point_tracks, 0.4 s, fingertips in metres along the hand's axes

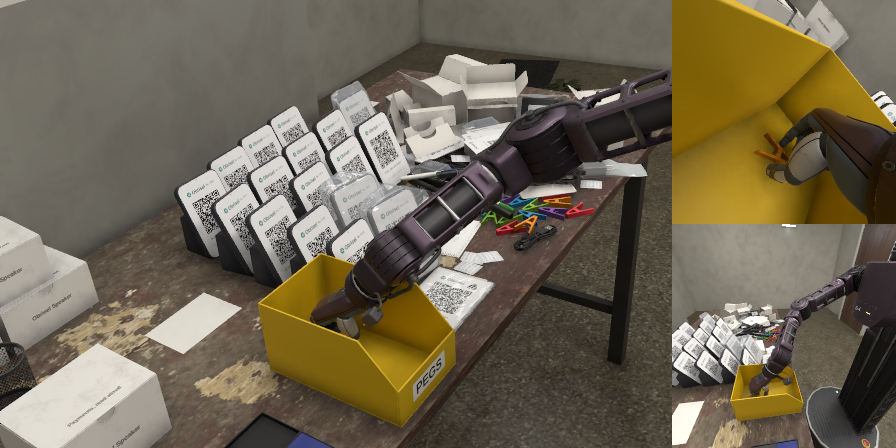R 1 192 1152, 10 86 50, -93 -10 36, 17, tips 13 19 105, 13 60 106, 5 37 62, -8 34 55, -18 33 50. Camera 1521, -10 -86 -50
0: (327.2, 285.5, 1.092)
1: (347.0, 352.9, 1.146)
2: (324.0, 348.8, 1.159)
3 thumb: (0.013, 0.019, 0.105)
4 index: (0.013, 0.060, 0.106)
5 middle: (0.005, 0.037, 0.062)
6 ring: (-0.008, 0.034, 0.055)
7 little: (-0.018, 0.033, 0.050)

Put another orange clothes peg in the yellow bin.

0: (322.8, 253.6, 1.065)
1: (340.0, 323.5, 1.120)
2: (323.1, 320.8, 1.130)
3 thumb: (0.013, 0.026, 0.104)
4 index: (0.013, 0.053, 0.105)
5 middle: (0.005, 0.037, 0.061)
6 ring: (-0.008, 0.034, 0.054)
